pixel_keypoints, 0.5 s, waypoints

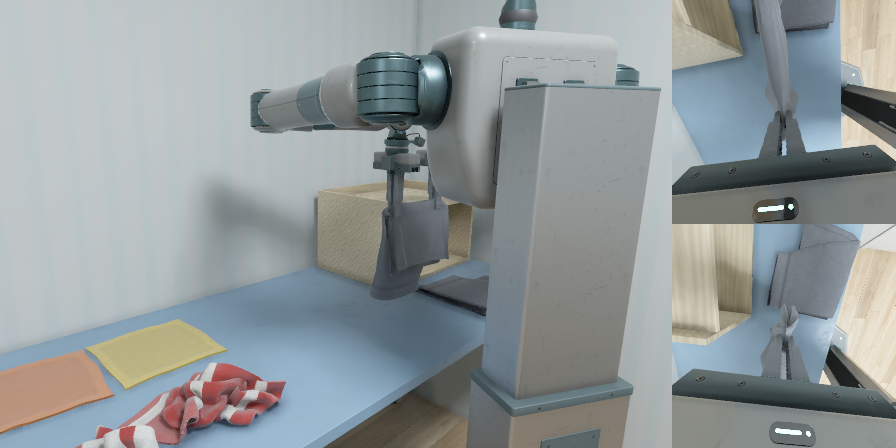R 302 -58 1438, -1 98 21, 69 16 -71, 8. L 162 -32 1309, -2 98 22, 69 17 -71, 7. Base. Camera 563, 1 -98 -22

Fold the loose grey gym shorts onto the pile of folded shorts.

R599412500 L558417500559482502554480497 B521363478
